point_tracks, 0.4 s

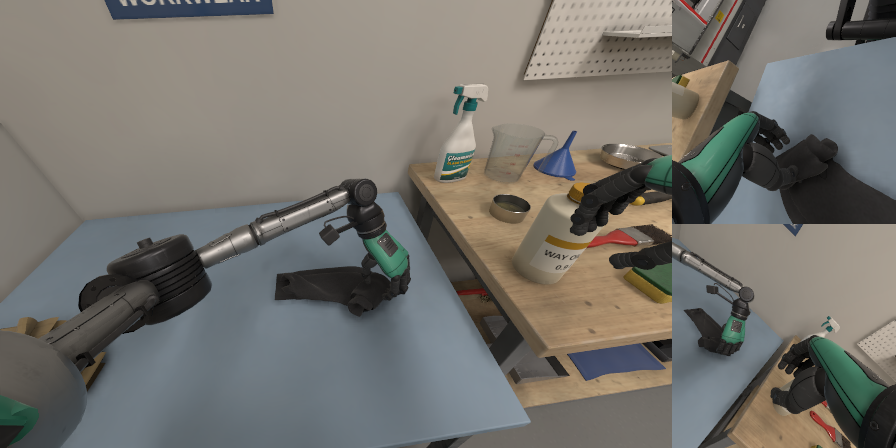R 299 19 285, -7 59 80, -35 -77 54, 30, tips 15 24 124, 21 69 125, 4 69 125, -13 70 122, -28 72 109. L 92 138 564, -9 71 70, -77 -49 40, 35, tips 15 -21 124, 21 -71 126, 4 -70 126, -13 -70 122, -27 -73 109. Base. Head 14 33. Camera 1316, -3 -77 -63
0: (750.7, 151.9, 0.189)
1: (625.0, 258.6, 0.272)
2: (583.8, 222.6, 0.299)
3: (0.015, 0.024, 0.124)
4: (0.021, 0.069, 0.125)
5: (0.004, 0.069, 0.125)
6: (-0.013, 0.070, 0.122)
7: (-0.028, 0.072, 0.109)
10: (390.1, 251.0, 0.480)
11: (366.6, 278.3, 0.575)
12: (387.4, 293.0, 0.553)
13: (0.015, -0.021, 0.124)
14: (0.021, -0.071, 0.126)
15: (0.004, -0.070, 0.126)
16: (-0.013, -0.070, 0.122)
17: (-0.027, -0.073, 0.109)
base: (0.000, 0.000, 0.000)
head: (0.244, 0.574)

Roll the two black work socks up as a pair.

0: (750.4, 151.5, 0.189)
1: (624.9, 258.4, 0.272)
2: (583.6, 222.3, 0.299)
5: (0.004, 0.070, 0.125)
7: (-0.027, 0.073, 0.109)
10: (384.8, 256.4, 0.497)
11: (366.1, 284.7, 0.589)
12: (384.1, 297.0, 0.568)
13: (0.015, -0.025, 0.124)
14: (0.021, -0.067, 0.125)
15: (0.004, -0.068, 0.125)
16: (-0.013, -0.067, 0.122)
17: (-0.027, -0.069, 0.109)
